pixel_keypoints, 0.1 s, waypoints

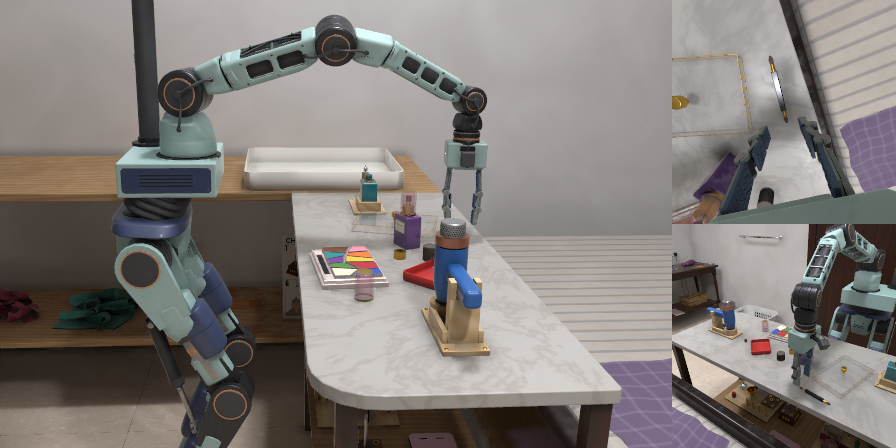R 308 -22 1811, -2 96 26, 100 3 -1, 51. Base. Camera 537, 2 -96 -28

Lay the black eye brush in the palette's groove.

R625414531609482531636484531 B500501500
